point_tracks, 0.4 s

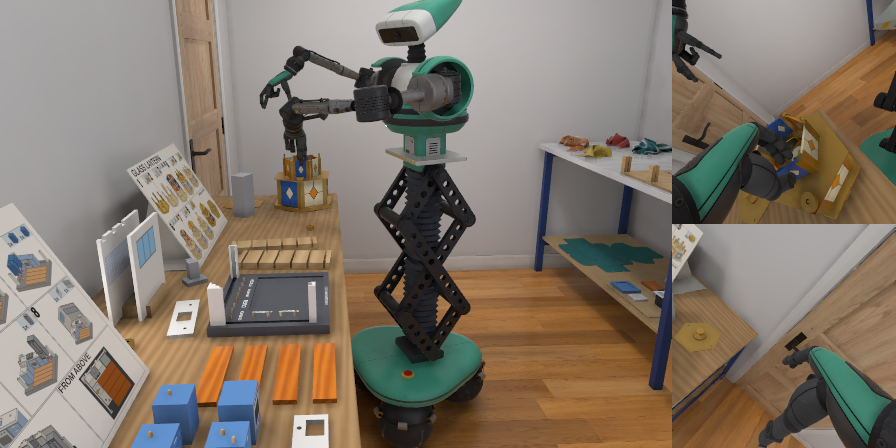R -233 -479 2170, 2 96 29, -99 7 -16, 96, tips 15 -11 123, 24 102 126, 6 106 126, -10 40 66, -22 39 59. L -120 -220 1873, 4 93 36, 2 36 -93, 17, tips 15 -31 125, 24 -63 125, 6 -63 125, -10 -40 66, -22 -39 59. Base. Camera 513, -2 -96 -30
0: (275.5, 72.9, 2.135)
1: (291.3, 103.4, 2.179)
2: (262.4, 104.3, 2.161)
3: (0.015, -0.011, 0.123)
4: (0.024, 0.102, 0.126)
5: (0.006, 0.106, 0.126)
6: (-0.010, 0.040, 0.066)
7: (-0.022, 0.039, 0.059)
10: (298.2, 125.1, 1.830)
11: (300.2, 161.0, 1.855)
12: (300.7, 158.3, 1.890)
13: (0.015, -0.031, 0.125)
14: (0.024, -0.063, 0.125)
15: (0.006, -0.063, 0.125)
16: (-0.010, -0.040, 0.066)
17: (-0.022, -0.039, 0.059)
base: (0.000, 0.000, 0.000)

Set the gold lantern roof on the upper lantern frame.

0: (266.7, 85.5, 2.081)
1: (279.5, 116.4, 2.132)
2: (257.3, 117.7, 2.101)
3: (0.015, 0.003, 0.125)
4: (0.023, 0.085, 0.126)
5: (0.006, 0.086, 0.126)
7: (-0.021, 0.039, 0.059)
10: (297.3, 108.2, 1.808)
11: (299.3, 144.7, 1.833)
12: (299.5, 142.4, 1.868)
16: (-0.010, -0.040, 0.065)
17: (-0.021, -0.039, 0.059)
